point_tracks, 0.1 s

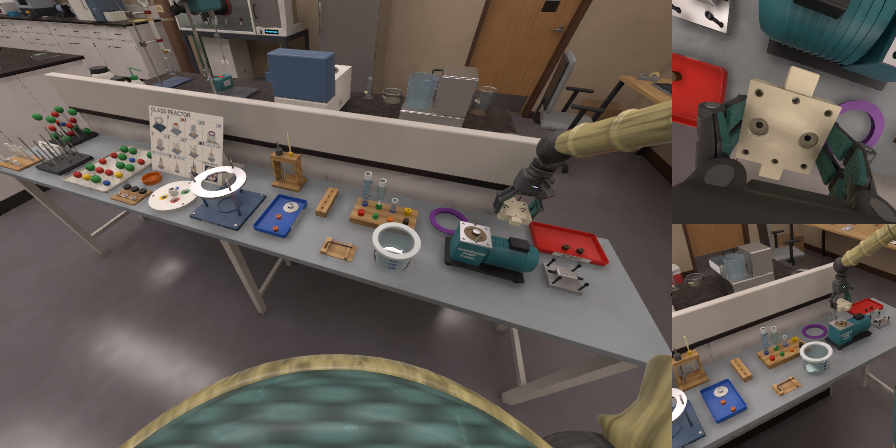R 603 -47 825, 0 70 71, -94 -23 23, 90. Base. Head 0 46. Camera 693, 0 -70 -72
0: (532.3, 179.9, 0.740)
1: (530.3, 212.7, 0.812)
2: (494.4, 205.7, 0.838)
base: (0.000, 0.000, 0.000)
head: (0.001, 0.801)

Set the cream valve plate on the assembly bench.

0: (525.0, 191.7, 0.780)
1: (521.9, 221.4, 0.854)
2: (491.3, 215.1, 0.878)
